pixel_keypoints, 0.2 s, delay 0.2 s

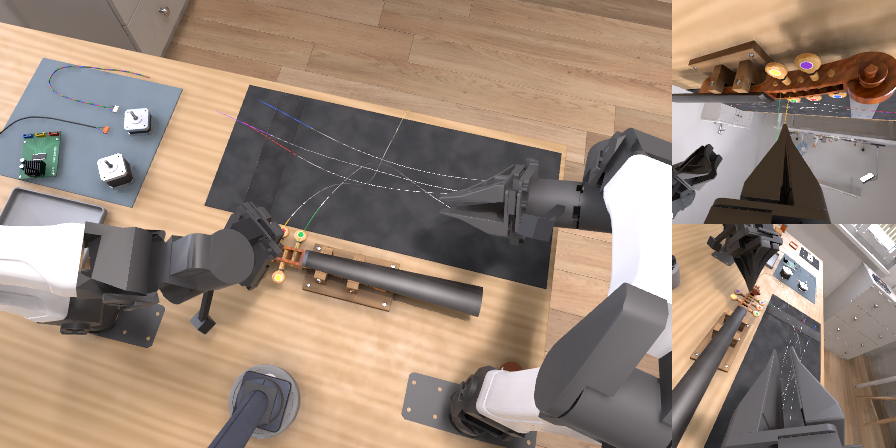R 143 -24 593, -86 -12 49, -8 -93 -36, 16. L -87 38 688, 61 -27 74, -64 -72 26, 0. Camera 758, 0 -33 -94

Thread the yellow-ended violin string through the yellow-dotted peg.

R714486500611490500612450500 L374580503436529502444545503
